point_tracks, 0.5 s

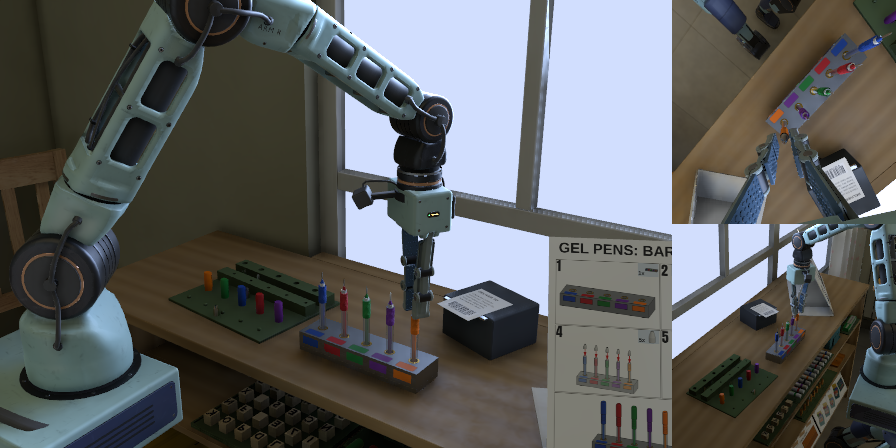R 120 115 1156, 1 94 34, -33 -32 89, 19. Camera 644, -1 -94 -34
0: (417.2, 224.3, 1.115)
1: (420.9, 305.0, 1.139)
2: (409.8, 294.3, 1.174)

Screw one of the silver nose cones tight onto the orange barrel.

0: (417.1, 224.3, 1.115)
1: (422.2, 304.7, 1.140)
2: (408.6, 294.5, 1.173)
